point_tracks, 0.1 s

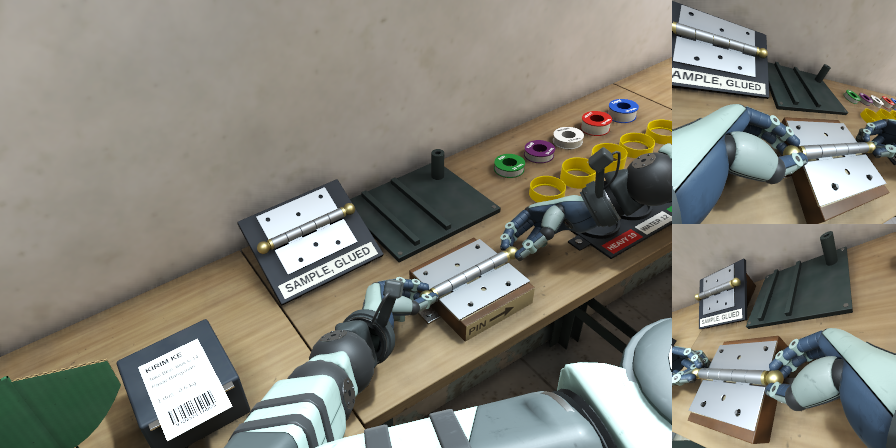R 252 36 851, -71 69 -17, -39 -17 90, 11, tips 9 28 104, 20 50 104, 5 53 105, -9 36 47. L 118 97 802, 88 -4 47, 45 34 -82, 9, tips 17 -29 104, 21 -50 105, 5 -51 106, -8 -36 47. Base. Camera 646, -10 -76 -65
0: (567.5, 190.8, 0.872)
1: (520.7, 250.7, 0.837)
2: (506.3, 246.2, 0.865)
3: (0.009, 0.028, 0.104)
4: (0.020, 0.050, 0.104)
5: (0.005, 0.053, 0.105)
6: (-0.009, 0.036, 0.047)
10: (345.1, 305.9, 0.745)
11: (430.2, 300.9, 0.790)
12: (417.7, 291.4, 0.814)
13: (0.017, -0.029, 0.104)
14: (0.021, -0.050, 0.105)
15: (0.005, -0.051, 0.106)
16: (-0.008, -0.036, 0.047)
base: (0.000, 0.000, 0.000)

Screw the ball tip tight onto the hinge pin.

0: (568.0, 190.6, 0.873)
1: (521.6, 250.7, 0.837)
2: (506.7, 246.0, 0.866)
3: (0.009, 0.027, 0.104)
4: (0.020, 0.051, 0.104)
5: (0.005, 0.054, 0.105)
10: (343.5, 305.5, 0.745)
11: (428.5, 300.5, 0.790)
12: (415.8, 290.8, 0.814)
14: (0.021, -0.051, 0.105)
15: (0.003, -0.051, 0.106)
